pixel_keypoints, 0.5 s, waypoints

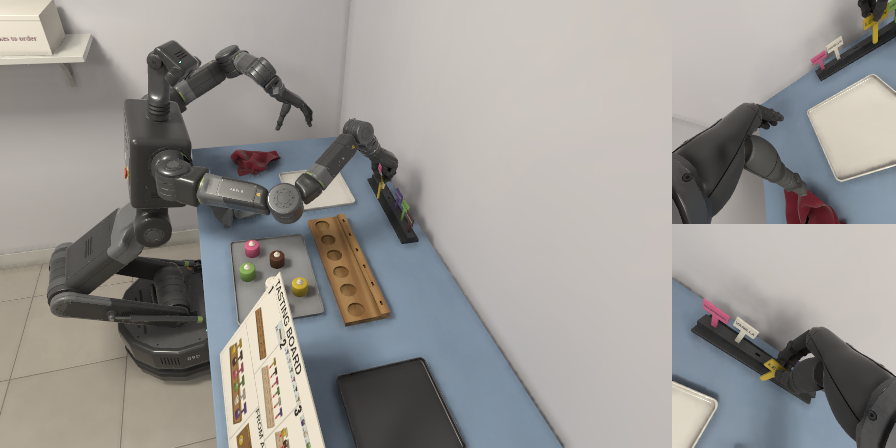R 150 -150 1434, -5 75 66, 95 -16 25, 0, tips 15 41 124, 23 56 125, 6 53 125, -10 43 56, -22 42 51. L -149 -349 1525, -7 75 66, -91 21 -35, 96, tips 15 12 123, 21 -106 124, 4 -106 125, -13 -107 122, -28 -104 102. Base. Camera 1770, 7 -75 -66

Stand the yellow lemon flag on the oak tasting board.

R521403455514451458523448461t501519492i498491497m500490495r500500500l501499501 L458303500 B500500500
